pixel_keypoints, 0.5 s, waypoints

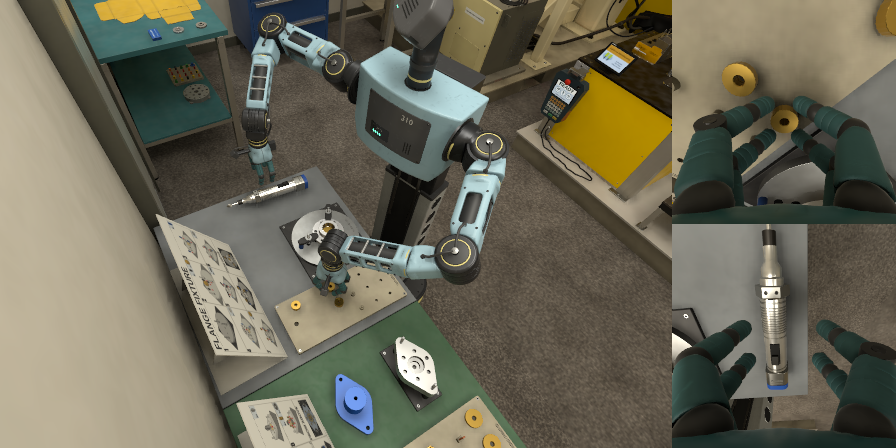R -247 -173 1322, -5 59 81, -43 -74 51, 59, tips 19 -38 131, 19 38 131, -19 37 131, -19 -38 131. L -16 185 1176, -5 59 81, -96 -25 12, 16, tips 19 16 130, 19 -16 130, -19 -16 130, -19 15 130. Base. Camera 1079, 5 -59 -81

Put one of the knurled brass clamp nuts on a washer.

R422382500431436498422409502t500500499i500501500m500501500r500499500 L496562503489590502498593503t500496501i500504501m500504501r500496501 B500500500
